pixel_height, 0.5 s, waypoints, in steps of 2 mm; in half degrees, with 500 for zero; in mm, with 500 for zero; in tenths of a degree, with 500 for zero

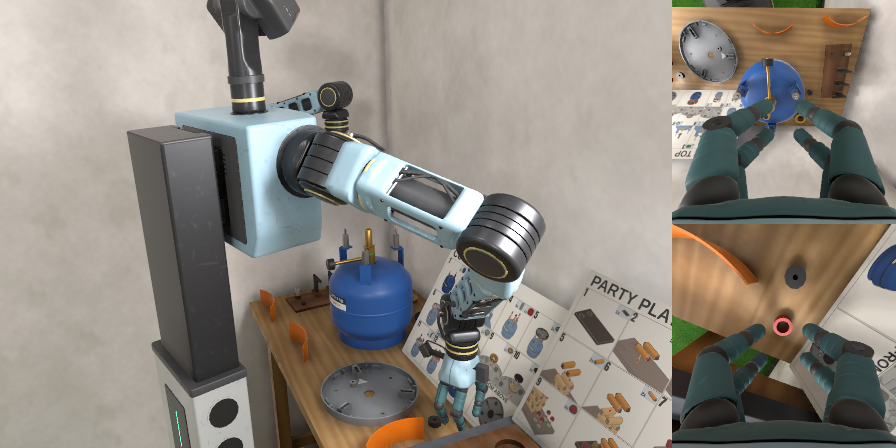R 202 698 928, 0 100 0, 66 0 75, 38, tips 19 -27 131, 19 27 131, -19 27 131, -19 -27 131. L -11 350 1401, -1 100 -1, -34 0 94, 23, tips 19 19 131, 19 -19 131, -19 -19 131, -19 19 131. Base. Camera 1466, -2 31 95, 100 5 0

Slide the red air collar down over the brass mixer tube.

R456416378t500500500i500500500m500500500r500500500 L338183558500500500501t500500500i500500500m500500500r500500500
